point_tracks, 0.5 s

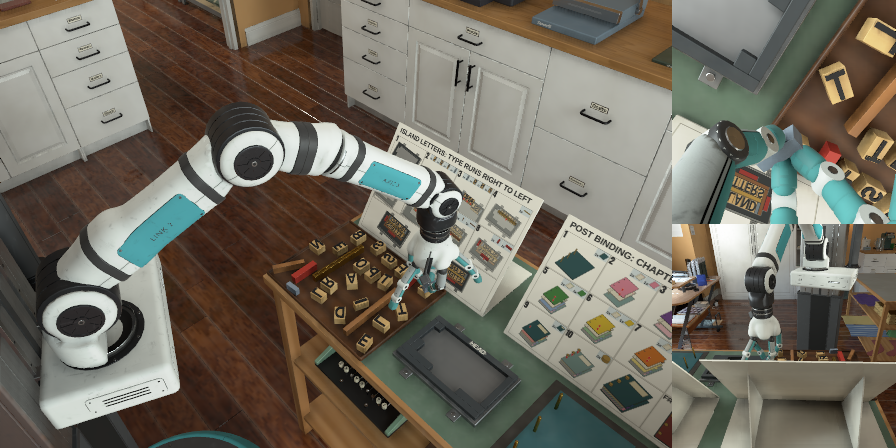R 203 127 1235, 4 73 69, -33 -64 69, 10, tips 0 -13 148, 99 -32 139, 8 11 147, -8 11 147, -100 -33 139. Base. Camera 1057, -5 -73 -68
0: (432.5, 242.8, 1.153)
1: (431.3, 286.3, 1.225)
2: (425.1, 276.5, 1.245)
3: (0.000, -0.013, 0.148)
4: (0.099, -0.032, 0.139)
5: (0.008, 0.011, 0.147)
6: (-0.008, 0.011, 0.147)
7: (-0.100, -0.033, 0.139)
base: (0.000, 0.000, 0.000)

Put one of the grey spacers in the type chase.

0: (486.1, 288.1, 1.045)
1: (481.6, 330.5, 1.121)
2: (474.2, 324.0, 1.133)
3: (0.000, -0.007, 0.144)
4: (0.100, -0.032, 0.139)
5: (0.005, 0.007, 0.145)
6: (-0.005, 0.007, 0.145)
7: (-0.099, -0.033, 0.139)
